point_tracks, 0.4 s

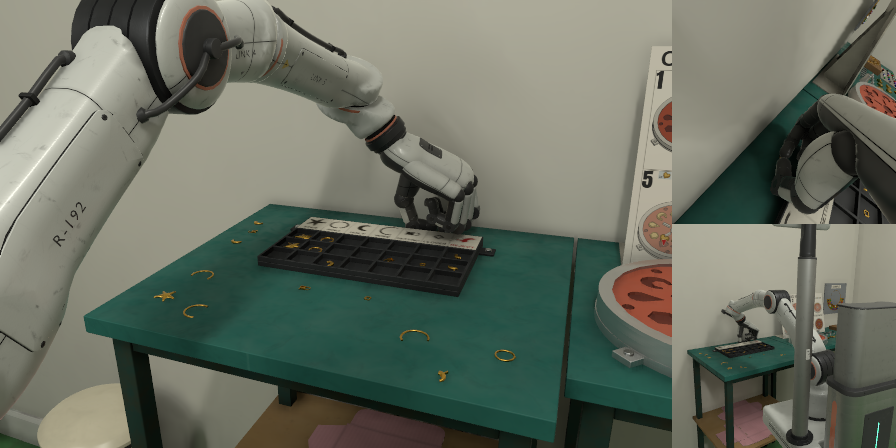R 170 20 964, 6 87 49, 98 3 -18, 0, tips 25 55 154, 27 77 156, 9 61 100, -14 57 90, -30 56 81. Base. Camera 1198, -2 -94 -34
0: (438.6, 169.3, 0.905)
1: (430.7, 235.0, 0.965)
2: (442.9, 235.4, 0.962)
3: (0.025, 0.055, 0.154)
4: (0.027, 0.077, 0.156)
5: (0.009, 0.061, 0.100)
6: (-0.014, 0.057, 0.090)
7: (-0.030, 0.056, 0.081)
base: (0.000, 0.000, 0.000)

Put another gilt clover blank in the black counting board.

0: (438.7, 167.2, 0.904)
1: (430.7, 233.0, 0.964)
2: (442.9, 233.4, 0.961)
3: (0.025, 0.057, 0.153)
4: (0.027, 0.074, 0.155)
5: (0.009, 0.062, 0.094)
6: (-0.015, 0.058, 0.084)
7: (-0.030, 0.057, 0.076)
